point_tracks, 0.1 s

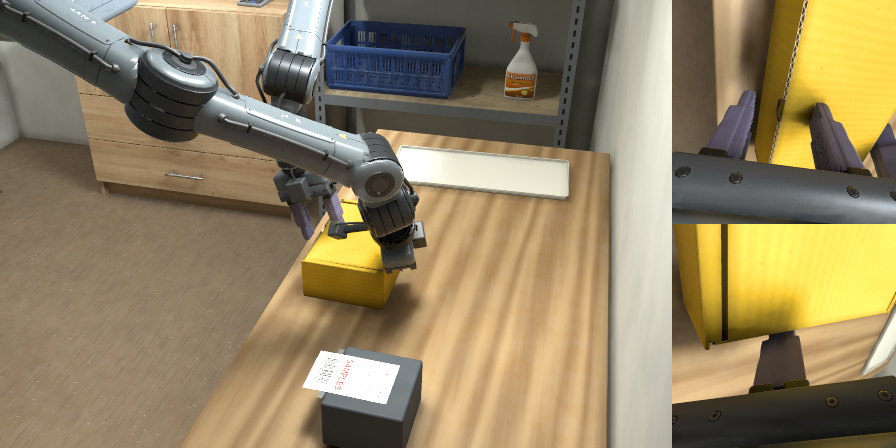R 112 63 1284, 19 41 89, -11 -89 44, 0. L -22 7 1353, 32 86 41, 90 -13 -42, 53. Base. Camera 784, -2 -85 -52
0: (393.0, 231.6, 1.177)
1: (402.6, 265.7, 1.279)
2: (400.9, 254.9, 1.288)
10: (300.0, 167.3, 1.304)
11: (341.2, 224.5, 1.337)
12: (304.5, 229.9, 1.368)
base: (0.000, 0.000, 0.000)

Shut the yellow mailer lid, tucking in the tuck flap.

0: (392.9, 231.6, 1.177)
1: (402.5, 265.7, 1.279)
2: (400.8, 254.9, 1.288)
10: (300.1, 167.7, 1.304)
11: (341.9, 224.9, 1.337)
12: (303.7, 230.4, 1.369)
